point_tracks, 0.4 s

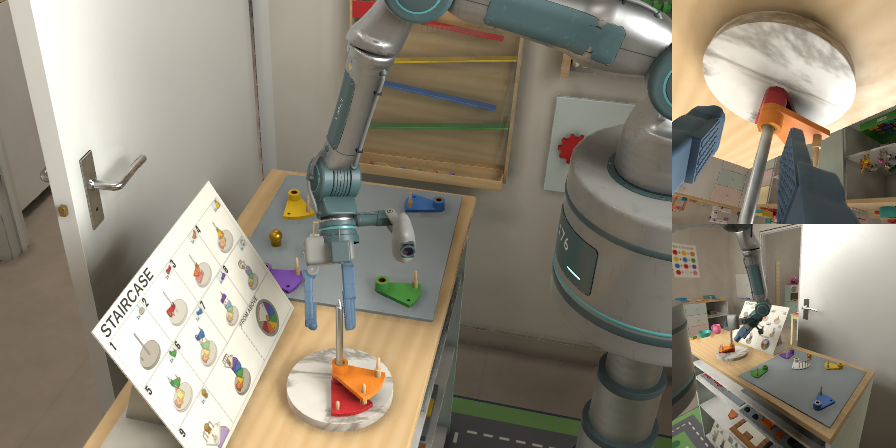R 15 167 1428, 8 99 -12, 100 -7 5, 46. Base. Camera 1044, -1 -83 -56
0: (338.5, 251.2, 1.442)
1: (324.2, 323.9, 1.426)
2: (363.6, 320.9, 1.429)
base: (0.000, 0.000, 0.000)

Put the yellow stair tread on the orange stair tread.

0: (344.9, 204.7, 1.516)
1: (316.4, 268.7, 1.512)
2: (352.4, 273.9, 1.495)
